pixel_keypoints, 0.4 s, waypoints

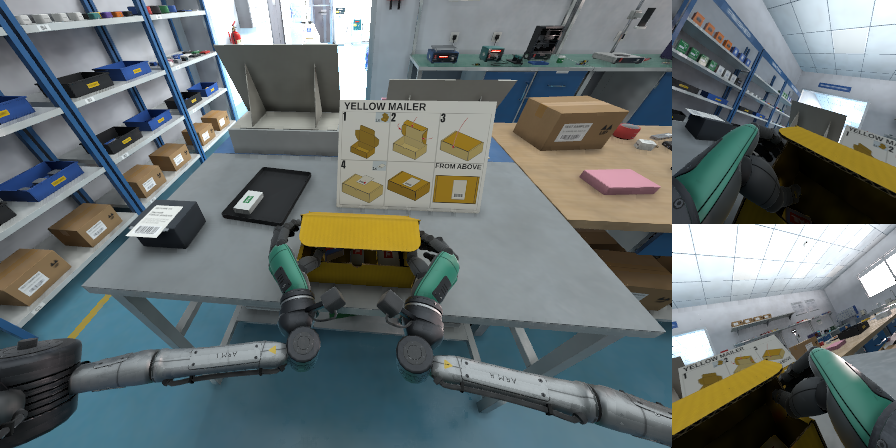R 161 31 498, -16 -52 84, 83 -53 -16, 0, tips 19 41 124, 21 56 127, 5 48 123, -12 50 120, -28 49 109. L -58 25 523, 34 -47 81, 78 62 3, 49, tips 16 -15 124, 21 -80 125, 4 -79 125, -12 -79 121, -27 -81 109. Base. Head 6 35. Camera 475, -1 -74 -67

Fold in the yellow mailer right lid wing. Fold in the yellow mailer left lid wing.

R609585505573527506582520507t492529485i498473488m500496498r500499500l500500500 L437575471481535476457506477t500500500i500502500m500500500r500500500l500500500 B500500500 E501500
